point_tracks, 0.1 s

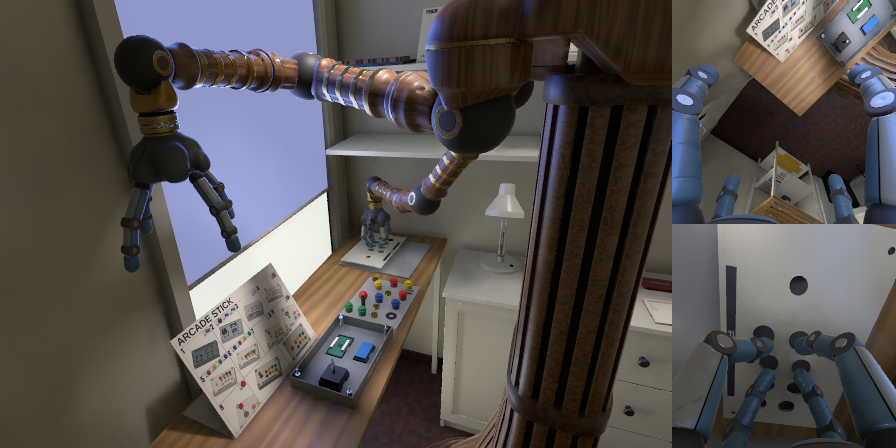R 191 88 1837, 7 92 39, -43 -32 84, 43, tips 0 -31 179, 31 0 179, 0 31 179, -31 0 179. L -269 18 701, 7 92 39, 47 -38 80, 195, tips 0 110 179, 110 0 179, 0 -110 179, -110 0 179. Base. Camera 1722, -7 -92 -39
0: (374.8, 218.1, 1.790)
1: (379.2, 244.1, 1.810)
2: (372.3, 239.2, 1.863)
3: (0.000, -0.031, 0.179)
4: (0.031, 0.000, 0.179)
5: (0.000, 0.031, 0.179)
6: (-0.031, 0.000, 0.179)
10: (169.4, 168.0, 0.654)
11: (226.6, 211.9, 0.787)
12: (132.3, 260.2, 0.614)
13: (0.000, 0.110, 0.179)
14: (0.110, 0.000, 0.179)
15: (0.000, -0.110, 0.179)
16: (-0.110, 0.000, 0.179)
base: (0.000, 0.000, 0.000)

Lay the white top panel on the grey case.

0: (375.1, 221.5, 1.796)
1: (379.4, 247.4, 1.816)
2: (372.6, 242.5, 1.869)
10: (169.3, 168.0, 0.654)
11: (226.6, 211.8, 0.787)
12: (132.3, 260.3, 0.614)
